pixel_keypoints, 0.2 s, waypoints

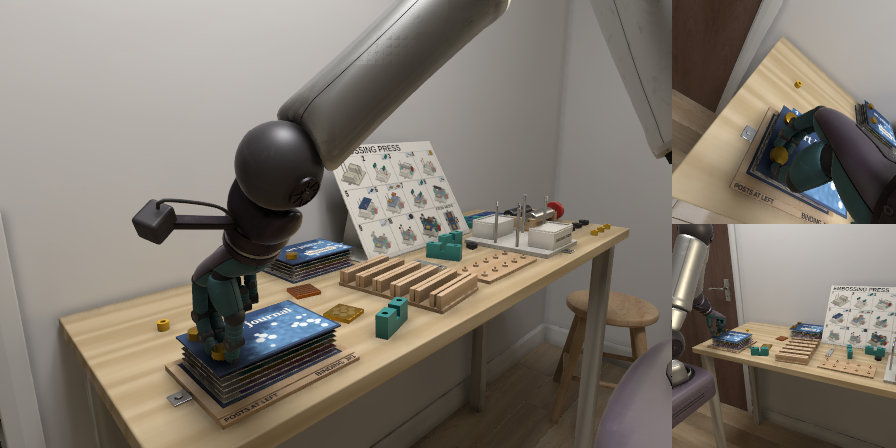R -127 139 488, 3 98 20, -64 -13 76, 17, tips 14 31 124, 24 64 125, 6 63 124, -10 41 57, -21 41 52. Base. Camera 298, -3 -98 -21

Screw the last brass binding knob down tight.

R378527494382685504391673490t504510498i500497500m500498499r500502499l500501499 B500500500
